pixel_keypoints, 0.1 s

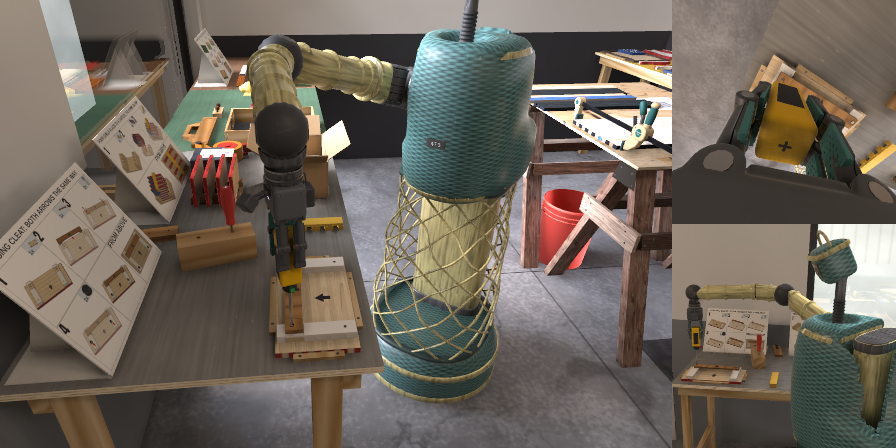R -88 51 848, -1 86 52, -34 -49 80, 42. Base. Camera 695, 0 -86 -51

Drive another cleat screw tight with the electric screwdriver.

R448460505454558510448535500
